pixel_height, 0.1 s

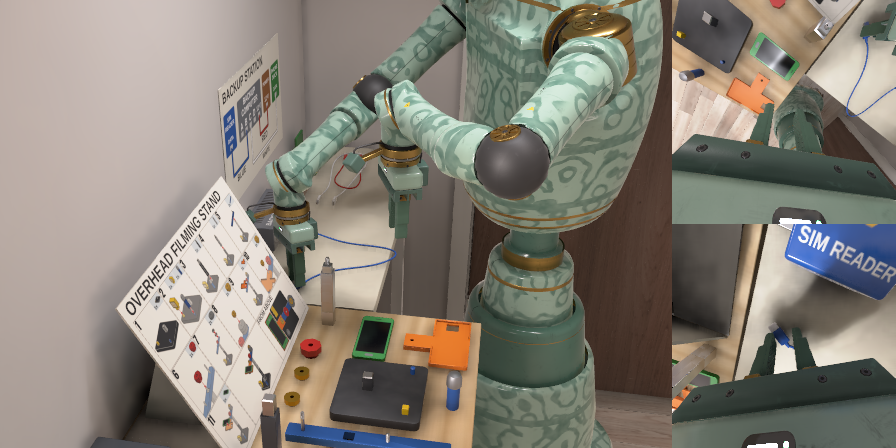R -88 825 1331, 4 99 -13, -38 13 92, 24. L 97 639 1191, 0 100 0, -19 0 98, 28. Base. Camera 846, -1 47 88, 100 1 0

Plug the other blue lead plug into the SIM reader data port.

R297278016496500510500 L397225207 B500500500
